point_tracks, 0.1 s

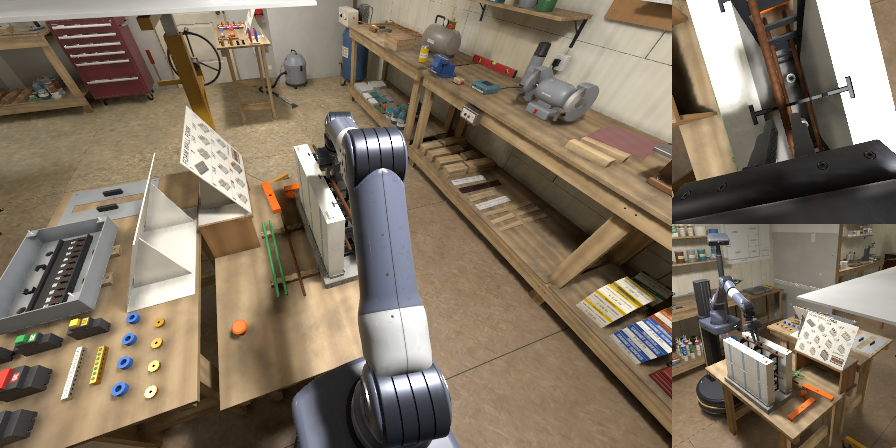R -14 -176 922, -10 40 91, 95 -24 21, 20. Base. Head -20 47. Camera 920, 0 -68 -73
0: (334.5, 149.6, 0.812)
1: (325.5, 173.4, 0.917)
2: (336.4, 171.1, 0.926)
base: (0.000, 0.000, 0.000)
head: (-0.355, 0.819)

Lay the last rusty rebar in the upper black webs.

0: (330.0, 146.3, 0.793)
1: (321.3, 171.1, 0.898)
2: (332.5, 168.7, 0.906)
